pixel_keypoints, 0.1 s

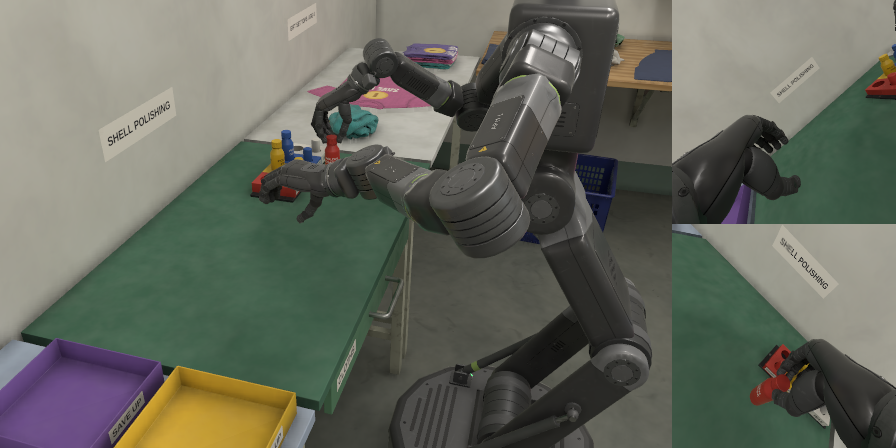R -10 -210 1563, -3 87 49, -99 -8 7, 19, tips 15 29 124, 21 63 126, 4 63 125, -12 57 121, -27 59 109. L -89 -35 1211, -40 63 66, 75 65 -16, 51, tips 15 -14 124, 21 -80 126, 4 -79 126, -12 -80 121, -28 -82 109. Base. Camera 1553, -1 -87 -50

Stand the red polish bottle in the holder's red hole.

R483292505487363505477363505t502516496i499489497m500495498r500500500l500500500 L476404500465488500439454500t500501500i500500500m500500500r500499500l500500500 B500500500
